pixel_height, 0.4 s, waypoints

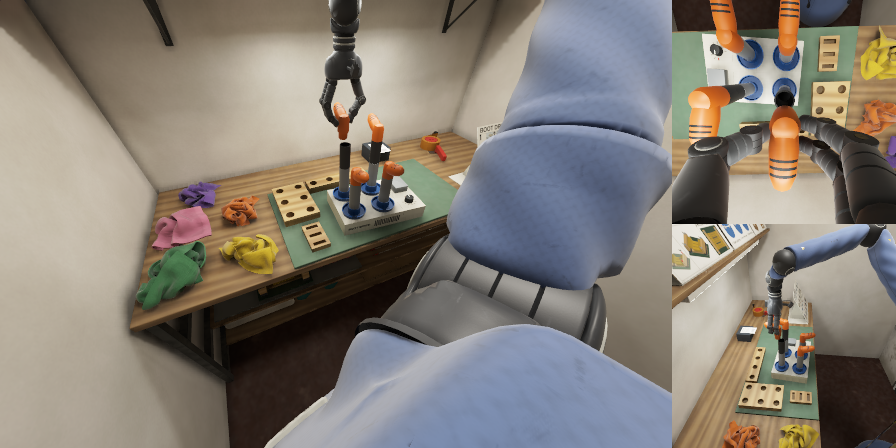R 21 263 769, 0 100 1, -95 0 -32, 30, tips 0 -26 176, 15 27 178, -15 26 177. Base. Head -46 44. Camera 629, 0 70 72, 100 0 0

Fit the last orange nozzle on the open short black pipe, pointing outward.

R343119362497500499485t500518494i500483495m500487496 B500500500
